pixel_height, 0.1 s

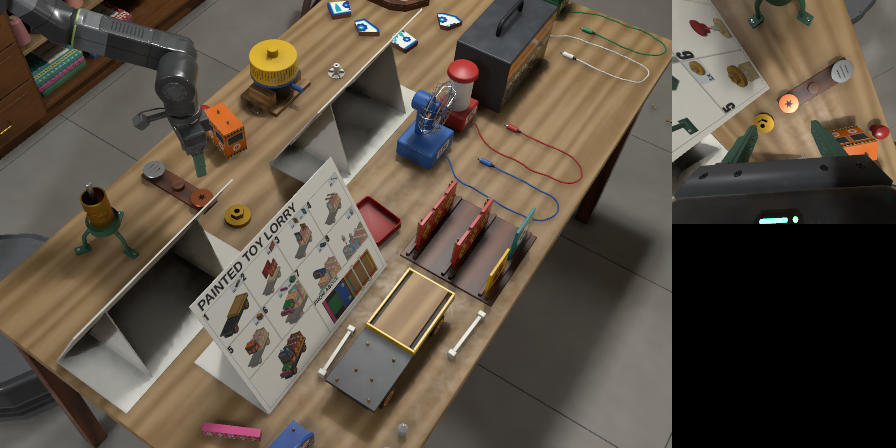R -301 1204 1065, -1 100 0, -47 0 88, 76. Base. Camera 1379, 0 80 59, 100 0 0

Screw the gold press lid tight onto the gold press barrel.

R212164148500501499500 B500500500
